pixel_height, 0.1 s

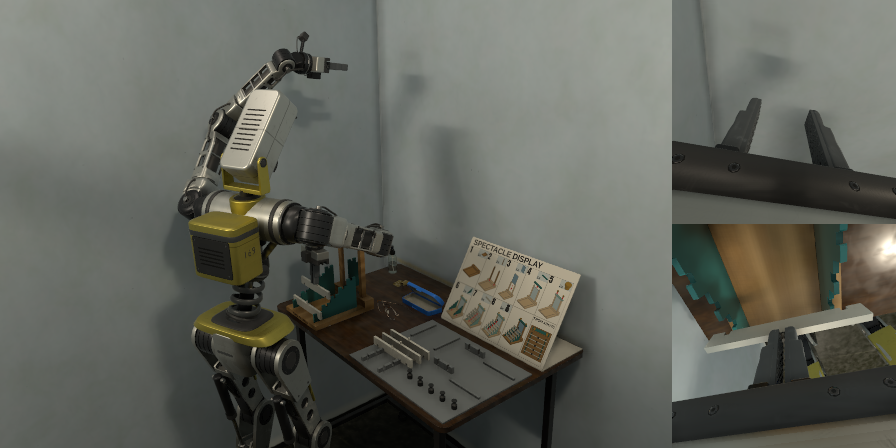R -125 878 1903, -6 100 -4, 56 0 -83, 5. L 0 169 2030, 82 17 55, 55 0 -83, 48. Base. Camera 1018, -2 33 94, 100 6 0

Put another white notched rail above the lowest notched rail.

R314284121501500500495 L338066848500500500500 B500500500
